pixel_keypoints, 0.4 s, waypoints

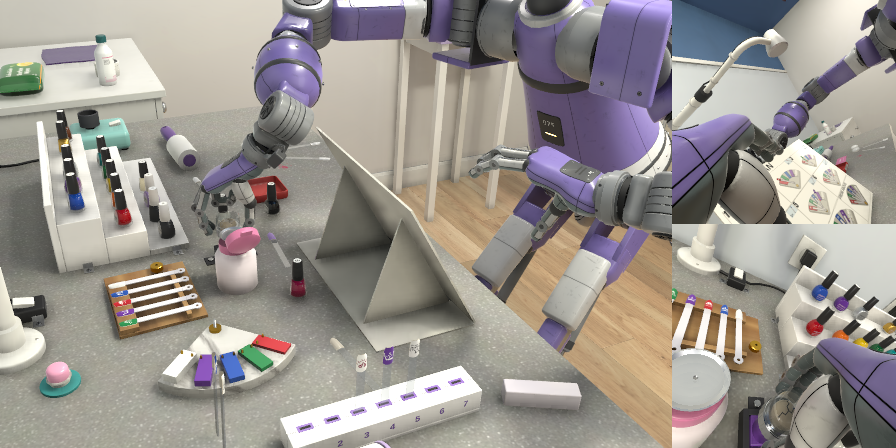R -187 5 1128, -1 88 47, -100 -5 7, 48, tips 15 15 124, 24 78 125, 6 78 125, -10 40 65. L 243 -34 901, -46 38 80, 59 80 -5, 96, tips 15 12 123, 21 -106 124, 4 -106 125, -13 -107 122. Base. Camera 613, 1 -88 -48

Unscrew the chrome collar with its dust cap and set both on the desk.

R387407499402513483382492517t500500500i500500500m500500500r500500501 L739401500699512500649411500 B500500500
